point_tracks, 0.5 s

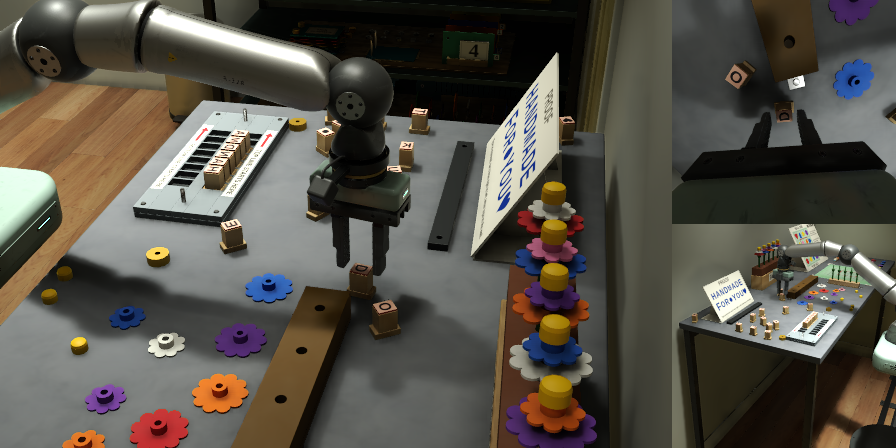R 31 44 1083, 3 84 54, -92 -19 35, 37. Base. Camera 668, -3 -85 -53
0: (358.7, 173.8, 1.018)
1: (381.6, 263.5, 1.073)
2: (339.0, 253.9, 1.093)
base: (0.000, 0.000, 0.000)

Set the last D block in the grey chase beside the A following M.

0: (359.3, 185.2, 1.026)
1: (367.8, 270.5, 1.087)
2: (353.0, 266.9, 1.094)
